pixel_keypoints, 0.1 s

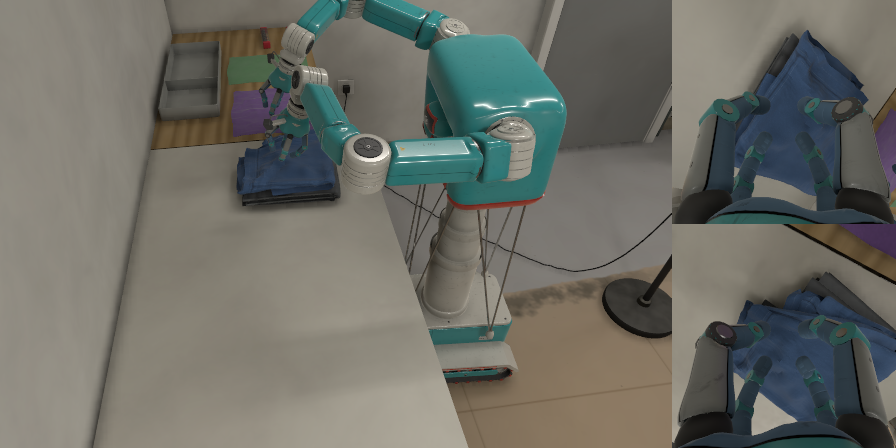R -177 -336 1454, -37 68 64, 92 38 12, 38, tips 0 -26 123, 26 0 123, 0 26 123, -26 0 123. L -138 -191 1308, -36 65 67, -93 -28 -23, 38, tips 0 26 123, 26 0 123, 0 -26 123, -25 0 123. Base. Camera 946, 0 -72 -69

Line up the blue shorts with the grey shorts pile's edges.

R453270500430316500451330501t500499500i500500500m500500500r500500500 L463334499437383497461393501t500501500i500500500m500500500r500500500
